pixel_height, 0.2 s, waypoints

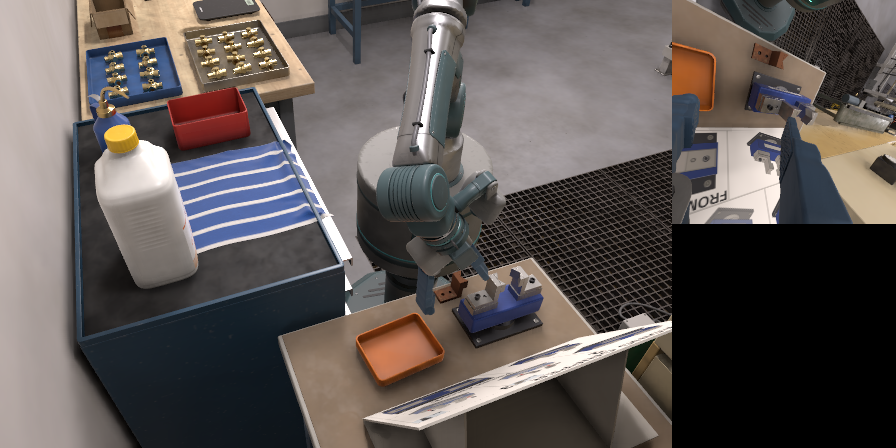R 216 680 588, 50 85 17, 78 -53 33, 90. Base. Camera 841, -2 69 72, 100 2 0

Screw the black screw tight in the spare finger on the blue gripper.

R476271161473456509500
